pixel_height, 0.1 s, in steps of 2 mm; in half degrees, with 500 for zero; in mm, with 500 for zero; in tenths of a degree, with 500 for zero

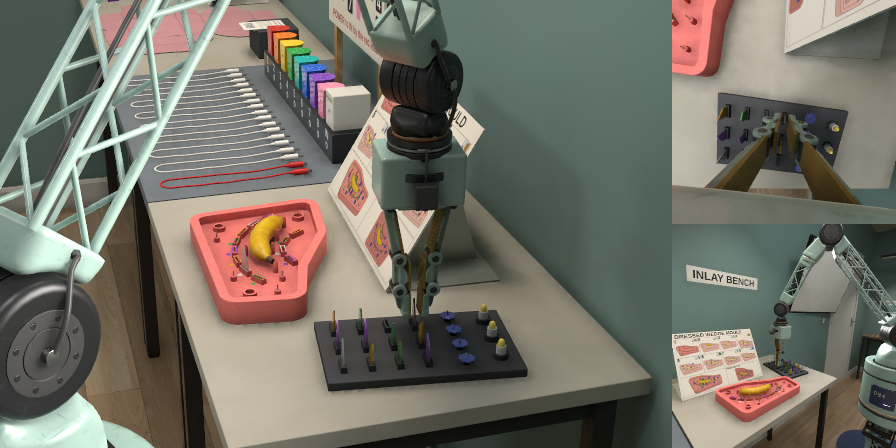R 114 793 1439, 0 100 0, 99 0 14, 13. Base. Camera 1653, 0 42 91, 100 0 0

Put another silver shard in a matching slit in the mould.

R413298430500500500487 B500500500
